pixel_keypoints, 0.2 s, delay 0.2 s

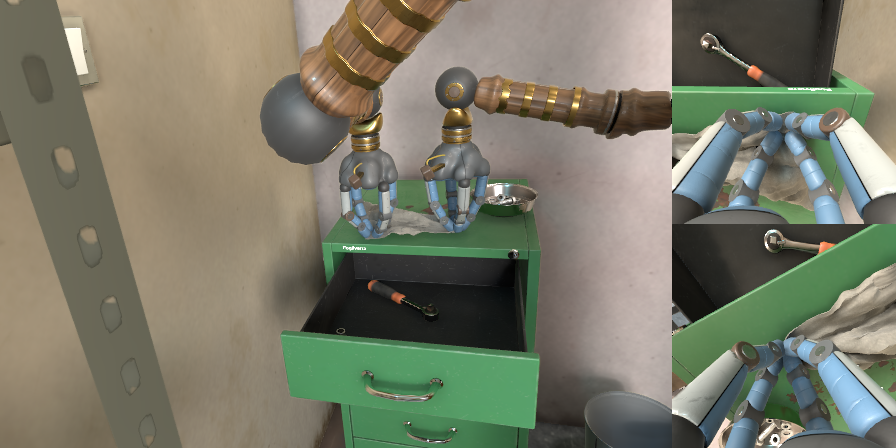R 260 -4 1073, 9 92 39, -4 -38 92, 0, tips 0 -9 180, 11 -1 181, 1 8 182, -11 0 180. L 80 9 1097, 10 92 38, -87 26 -42, 12, tips 0 16 178, 16 0 178, 0 -16 179, -16 0 178. Camera 1297, -10 -92 -38

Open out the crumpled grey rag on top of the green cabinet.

R619419501620501501617495501t500520487i472501481m500471481r528501481 L524432495521514494536507496t500501501i501500500m500499500r498501501
